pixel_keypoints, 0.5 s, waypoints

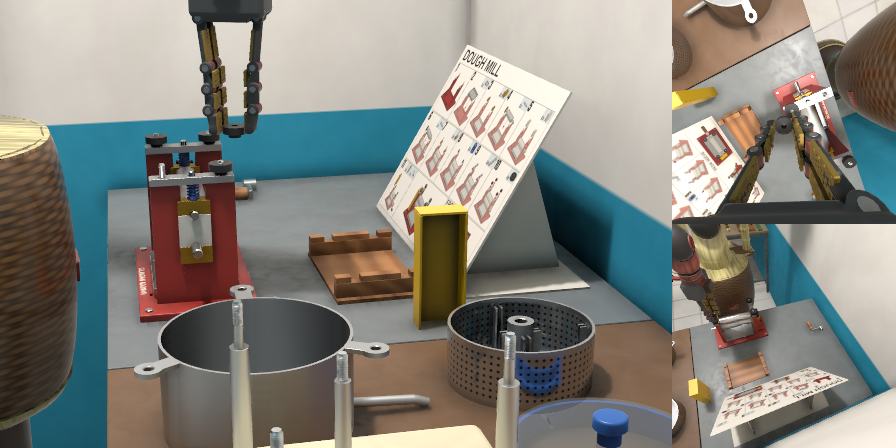R -125 -133 1348, 0 95 31, -98 -6 18, 27. Camera 523, -1 -95 -30

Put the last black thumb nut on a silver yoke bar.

R363179492380324503353331480
